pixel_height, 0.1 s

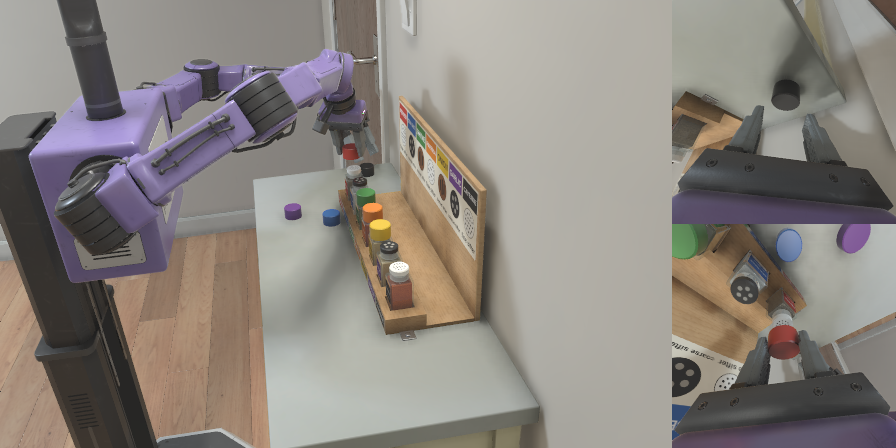R -1 501 1294, 12 94 33, -93 -1 36, 40. L 37 600 1505, 39 86 -34, 66 0 75, 54. Base. Camera 660, -3 47 88, 100 7 0

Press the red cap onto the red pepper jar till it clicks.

R351148153501500499460 L364153060 B500500500
